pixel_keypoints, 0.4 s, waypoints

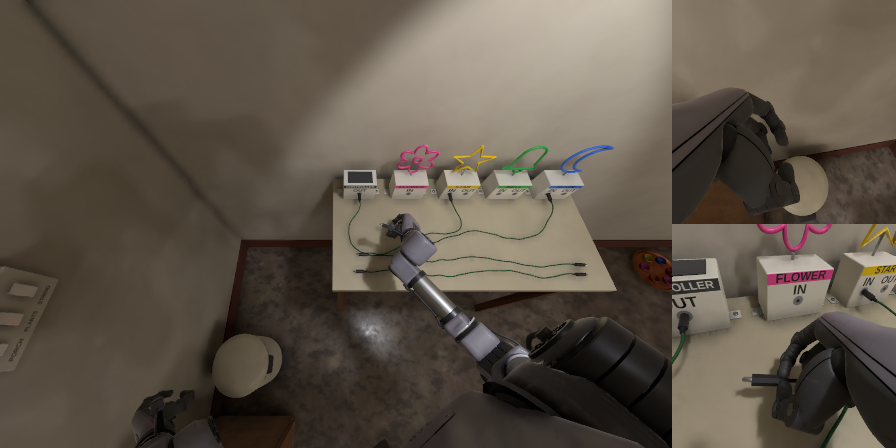R 193 14 877, -42 17 89, 60 -69 41, 0, tips 15 36 108, 21 52 109, 5 45 63, -12 42 57, -28 40 51. L -365 394 580, 10 -1 99, 97 -24 -10, 10, tips 15 -29 108, 22 -64 109, 5 -44 74, -11 -40 66, -27 -37 59. Base. Head -34 64. Camera 832, 0 -44 -90

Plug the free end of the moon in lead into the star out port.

R603494477576499489583494489t502508497i499492496m500500500r500501499l500501500 L297815500349748501339750500t500500500i500500500m500500500r500500500l500500500 B500500500
